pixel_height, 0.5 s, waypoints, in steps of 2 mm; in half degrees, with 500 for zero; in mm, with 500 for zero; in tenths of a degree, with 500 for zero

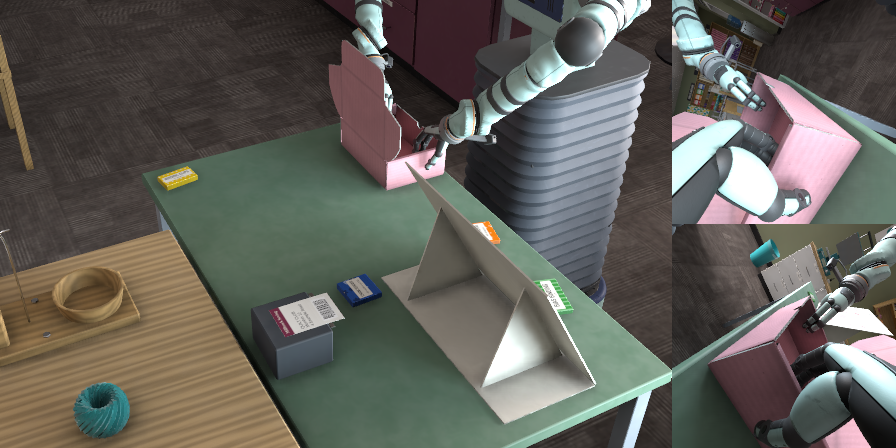R 98 1049 1876, -24 94 -25, 48 -11 -87, 37, tips 13 15 104, 18 64 105, 4 64 105. L 202 1048 1675, -34 94 -5, 42 10 -90, 23, tips 13 -21 104, 17 -56 105, 4 -57 106. Base. Camera 1901, 0 59 81, 100 0 0

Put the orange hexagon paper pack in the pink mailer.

R374093458510501489508t500495500i500504500m500505500 L428138458503499485522t500511500i501488500m500489500 B500500500
